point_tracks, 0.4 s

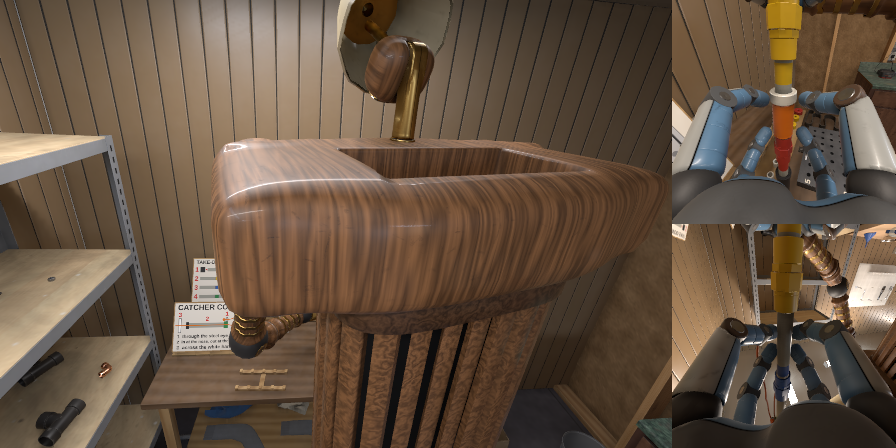R 139 153 1333, -93 10 -36, 30 -34 -89, 27, tips 0 -24 178, 24 2 178, 2 23 177, -22 -3 178. L 117 336 1407, 91 -11 39, 32 -38 -87, 64, tips 0 42 179, 42 0 179, 0 -42 178, -41 0 179. Base. Camera 1127, 5 -92 -39
0: (392.2, 255.1, 1.376)
1: (365.6, 260.3, 1.354)
2: (370.0, 257.7, 1.313)
3: (0.000, -0.024, 0.178)
4: (0.024, 0.002, 0.178)
5: (0.002, 0.023, 0.177)
6: (-0.022, -0.003, 0.178)
10: (336.8, 304.0, 1.360)
11: (365.1, 296.6, 1.370)
12: (357.6, 299.9, 1.443)
13: (0.000, 0.042, 0.179)
14: (0.042, 0.000, 0.179)
15: (0.000, -0.042, 0.178)
16: (-0.041, 0.000, 0.179)
base: (0.000, 0.000, 0.000)

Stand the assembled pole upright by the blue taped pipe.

0: (392.2, 255.1, 1.376)
1: (366.2, 259.9, 1.348)
2: (369.2, 258.1, 1.319)
3: (0.001, -0.017, 0.175)
4: (0.011, 0.000, 0.172)
5: (-0.002, 0.011, 0.171)
6: (-0.012, 0.002, 0.173)
10: (322.4, 304.2, 1.328)
11: (351.5, 297.0, 1.337)
12: (344.7, 300.1, 1.411)
